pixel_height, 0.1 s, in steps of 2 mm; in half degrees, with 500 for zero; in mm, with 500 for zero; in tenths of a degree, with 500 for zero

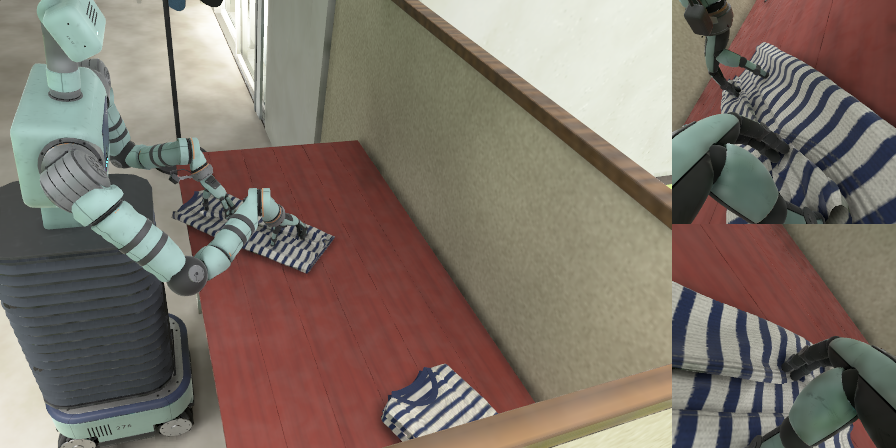R -31 1003 1115, 0 100 0, 85 -1 53, 78, tips 13 -6 104, 18 84 105, 4 85 105. L -251 998 1207, 0 100 0, -93 0 38, 60, tips 13 -3 104, 18 -76 106, 4 -76 105. Base. Camera 1818, 7 64 77, 99 -11 0

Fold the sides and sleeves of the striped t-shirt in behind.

R288236407500493500499t500501501i500499501m500500499 L216212410500493500501t500501500i500500500m499500501
